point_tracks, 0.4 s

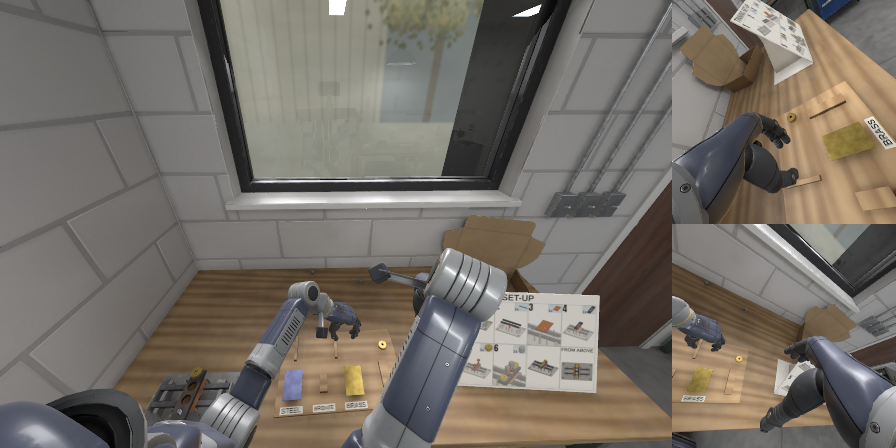R 174 192 470, 0 86 51, 31 -48 82, 96, tips 15 -12 123, 21 106 124, 4 106 125, -13 107 122, -28 104 102. L 27 364 733, 1 87 50, -97 13 -22, 39, tips 15 -20 124, 24 -74 126, 7 -74 126, -9 -40 66, -21 -39 60. Base. Camera 803, 0 -86 -51
0: (430.0, 271.6, 0.410)
1: (417.5, 339.7, 0.423)
2: (418.2, 294.2, 0.518)
3: (0.015, -0.012, 0.123)
4: (0.021, 0.106, 0.124)
5: (0.004, 0.106, 0.125)
6: (-0.013, 0.107, 0.122)
7: (-0.028, 0.104, 0.102)
10: (343.8, 309.7, 0.673)
11: (334.5, 336.5, 0.726)
12: (351.8, 332.1, 0.739)
13: (0.015, -0.020, 0.124)
14: (0.024, -0.074, 0.126)
15: (0.007, -0.074, 0.126)
16: (-0.009, -0.040, 0.066)
17: (-0.021, -0.039, 0.060)
base: (0.000, 0.000, 0.000)

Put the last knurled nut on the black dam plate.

0: (430.2, 271.6, 0.409)
1: (417.6, 339.7, 0.423)
2: (418.2, 294.2, 0.518)
10: (378.4, 304.2, 0.691)
11: (367.5, 331.5, 0.742)
12: (382.4, 324.8, 0.763)
16: (-0.010, -0.039, 0.065)
